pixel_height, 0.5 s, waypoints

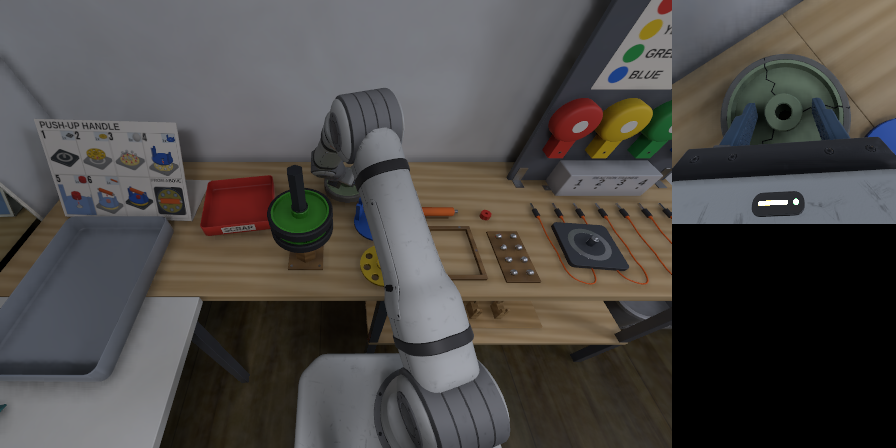R 39 696 760, 32 77 55, 86 0 -50, 66. Base. Camera 742, 0 78 63, 100 0 0

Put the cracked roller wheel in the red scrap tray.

R346178046500500500453 B500500500
